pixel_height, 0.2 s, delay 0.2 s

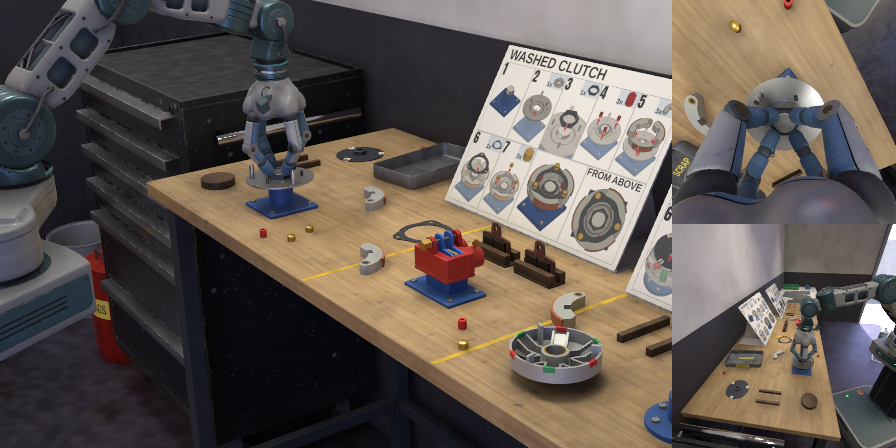R -132 571 1846, 1 100 0, -61 0 79, 26, tips 0 -22 156, 23 0 156, 0 23 156, -22 0 156. Base. Camera 654, -2 35 94, 100 5 0

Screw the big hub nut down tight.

R278165079500613500485t500509496i485500493m500486494r513500494
